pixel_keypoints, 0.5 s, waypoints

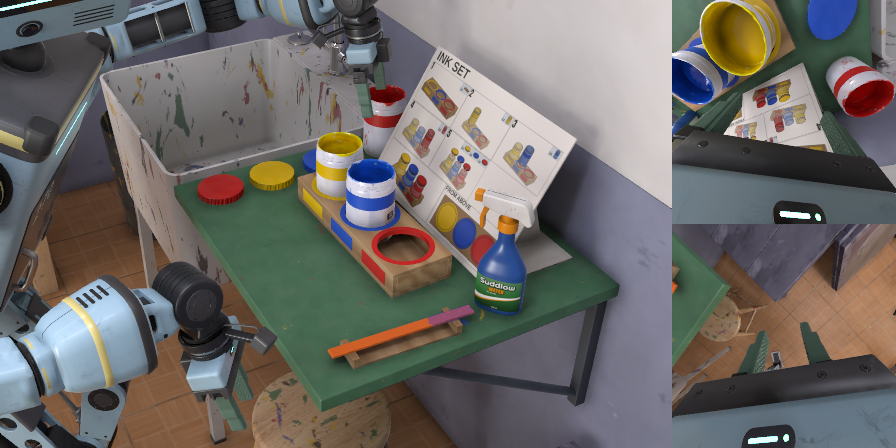R -132 254 1233, 26 79 55, -10 59 -80, 45. L 73 -246 1714, 17 82 54, 25 -57 79, 110. Base. Camera 1854, 0 -81 -58

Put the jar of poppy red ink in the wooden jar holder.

R375679500 L518203590542261582531302586 B500500500
